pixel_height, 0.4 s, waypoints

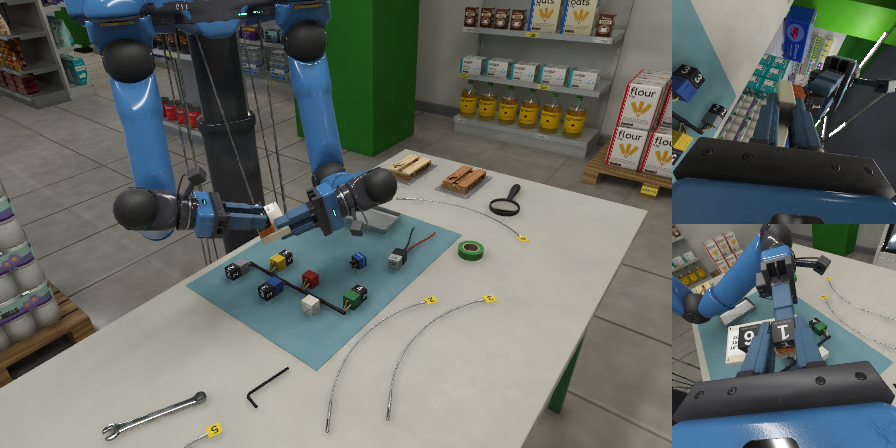R -177 471 805, 88 32 34, 35 4 -94, 27. L -132 508 823, -92 23 -33, -21 -97 -9, 18. Base. Camera 693, -2 52 85, 100 4 0

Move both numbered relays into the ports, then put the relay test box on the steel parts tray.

R258219213491502498473 L280223195495500505482 B500500500
